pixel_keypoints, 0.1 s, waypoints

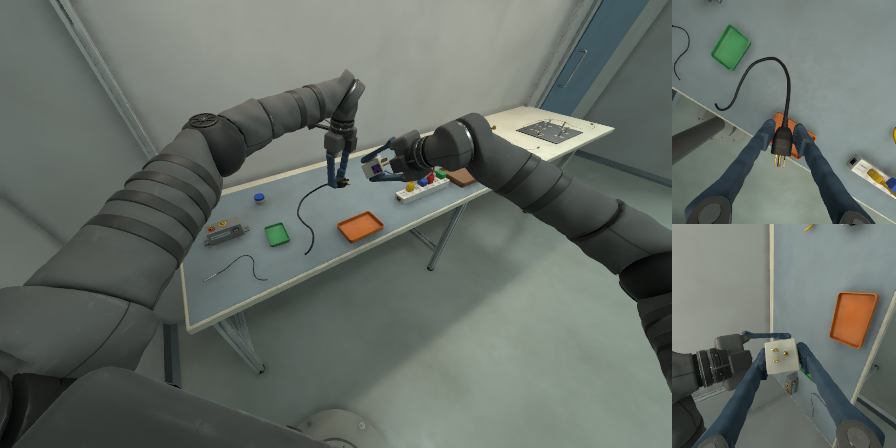R 98 -153 612, -49 -5 87, 45 84 30, 38. L 1 -141 718, -8 69 72, 57 -56 61, 27. Camera 589, 0 -72 -69

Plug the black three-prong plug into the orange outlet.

R558402468524399481533423479 L500364441502422432497430434
